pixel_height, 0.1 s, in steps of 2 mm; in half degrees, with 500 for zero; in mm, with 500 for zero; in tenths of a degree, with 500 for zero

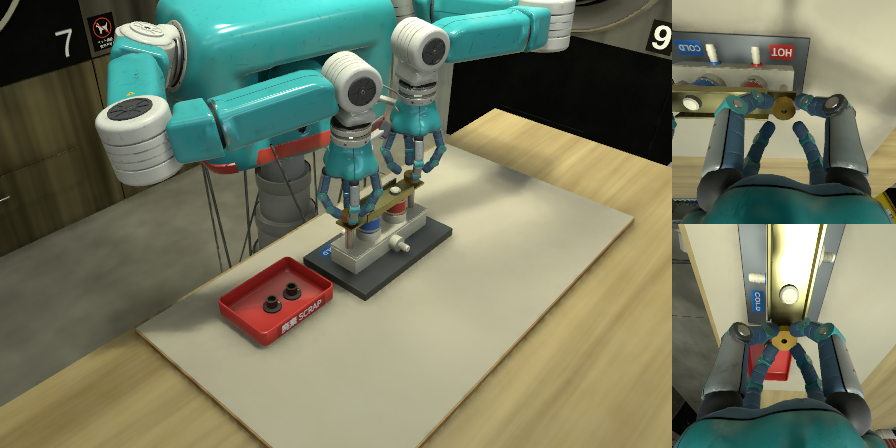R 19 563 819, 0 100 0, 12 0 -99, 22, tips 0 -16 123, 17 0 123, 0 19 123, -18 0 123. L 127 553 936, 1 100 0, -8 0 100, 35, tips 0 25 123, 24 0 123, 0 -24 123, -24 0 123. Base. Camera 1477, 0 58 81, 100 1 0

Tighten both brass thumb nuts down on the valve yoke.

R349209457500560500485t500509496i487500494m500485493r514500494 L411166462499440501501t500499499i500500500m500499500r500500500 B500500500
